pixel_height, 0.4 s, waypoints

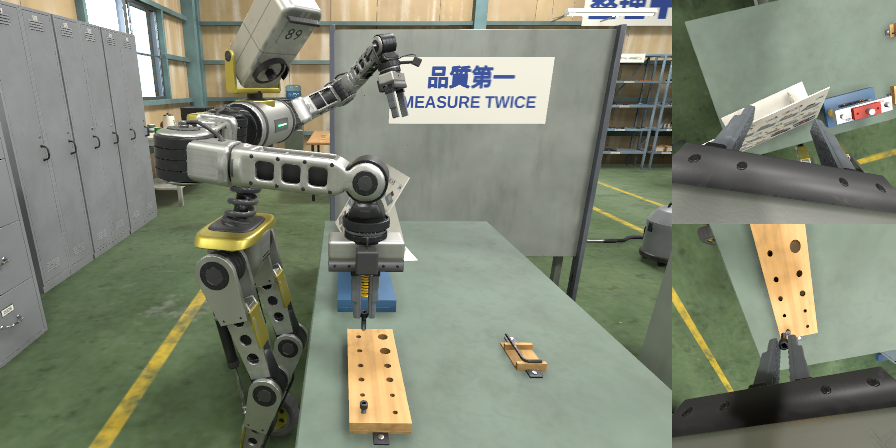R 45 330 604, 0 100 0, 100 0 -1, 12. L 199 71 1370, 26 96 -14, -46 -1 -89, 74. Base. Camera 509, 0 30 95, 100 0 0

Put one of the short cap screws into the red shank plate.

R364266217500500500488 L399112439 B500500500
